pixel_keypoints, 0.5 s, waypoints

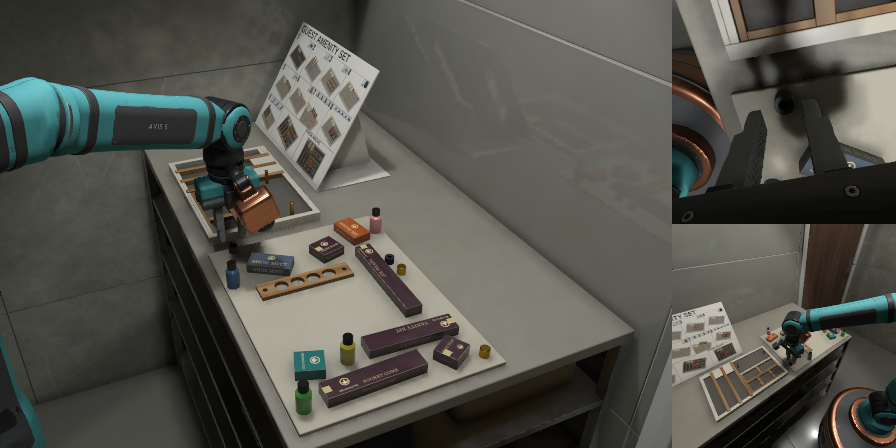R -200 15 1271, -1 85 53, 89 -24 39, 30. Camera 744, 1 -85 -53

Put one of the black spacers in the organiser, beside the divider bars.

R392449513385534513409525513
